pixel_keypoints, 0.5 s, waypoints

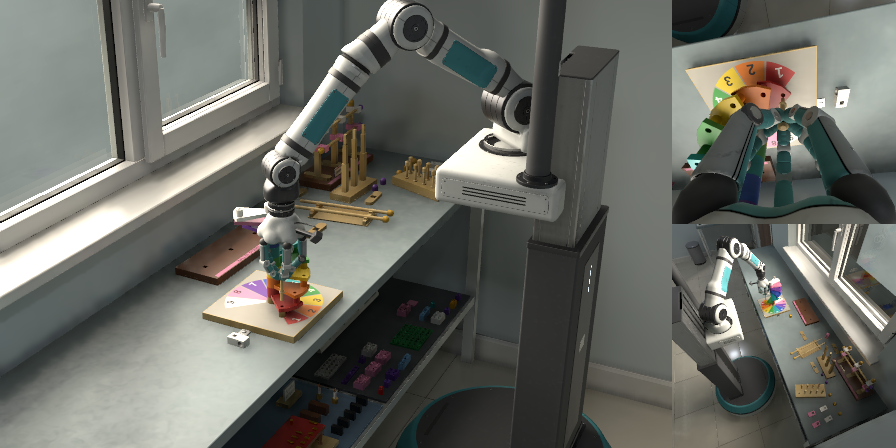R -122 110 2193, -2 91 42, -100 -2 -1, 9, tips 0 -12 146, 10 -3 146, 7 9 146, -9 11 146, -14 -4 146. Base. Camera 1865, 0 -91 -41

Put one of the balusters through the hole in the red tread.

R445507503449578502441578502t500507496i490506494m494489493r506490494l512504493 B500500500
